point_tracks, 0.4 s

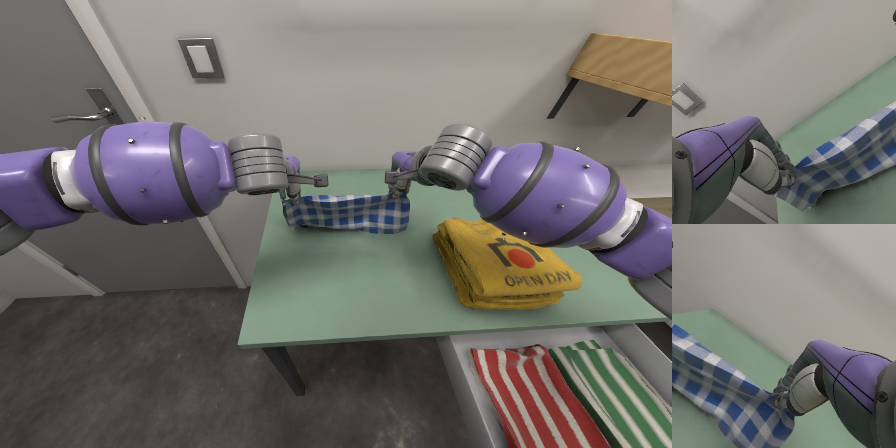R 139 -79 529, -2 52 86, -6 -86 51, 0, tips 14 38 125, 21 49 125, 2 47 125, -13 47 122. L -95 -66 520, -1 52 85, 6 85 -52, 0, tips 15 -36 125, 21 -49 125, 8 -49 125, -13 -47 122. Base. Head 0 45. Camera 1251, 0 -71 -71
0: (409.0, 149.2, 0.426)
1: (394.7, 193.1, 0.524)
2: (393.0, 186.5, 0.534)
3: (0.014, 0.038, 0.125)
4: (0.021, 0.049, 0.125)
5: (0.002, 0.047, 0.125)
6: (-0.013, 0.047, 0.122)
10: (284.6, 154.2, 0.418)
11: (293.8, 198.1, 0.515)
12: (294.1, 191.3, 0.525)
13: (0.015, -0.036, 0.125)
14: (0.021, -0.049, 0.125)
15: (0.008, -0.049, 0.125)
16: (-0.013, -0.047, 0.122)
base: (0.000, 0.000, 0.000)
head: (-0.001, 0.784)

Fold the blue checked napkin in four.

0: (414.4, 165.7, 0.406)
1: (397.6, 205.3, 0.508)
2: (396.0, 197.9, 0.517)
3: (0.019, 0.074, 0.106)
4: (0.018, 0.028, 0.114)
5: (0.005, 0.037, 0.120)
10: (283.3, 171.6, 0.396)
11: (293.1, 210.7, 0.498)
12: (293.4, 203.1, 0.508)
13: (0.019, -0.072, 0.107)
14: (0.019, -0.027, 0.114)
15: (0.005, -0.038, 0.120)
16: (-0.013, -0.048, 0.122)
